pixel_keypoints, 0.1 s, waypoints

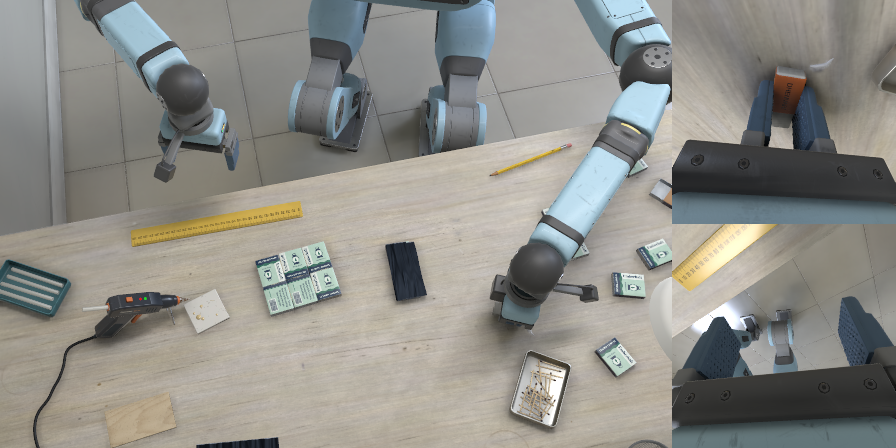R -226 -120 1252, 1 46 89, -99 -14 9, 94. L 298 146 1241, 1 46 89, -26 86 -44, 21. Camera 1938, -1 -46 -89

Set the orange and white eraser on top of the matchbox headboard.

R354331500 L691579488674636490677607489
